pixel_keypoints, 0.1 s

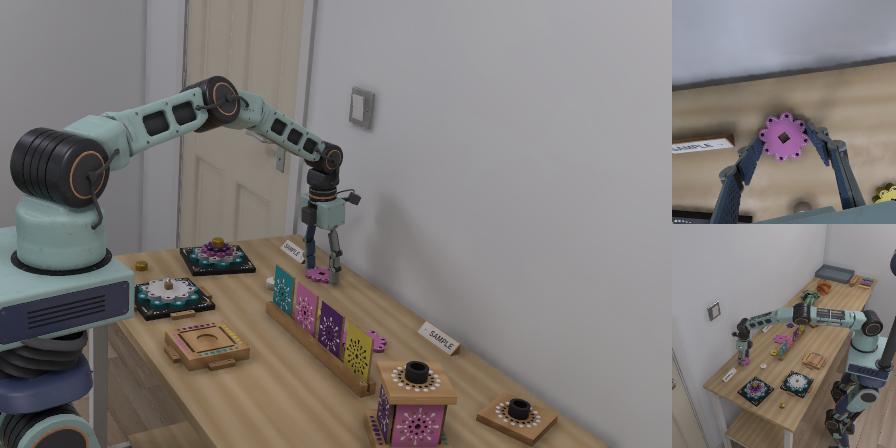R -33 105 1828, -2 92 40, 65 31 -70, 76. Base. Camera 723, 10 -94 -33

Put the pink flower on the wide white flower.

R482478491471539488493557494
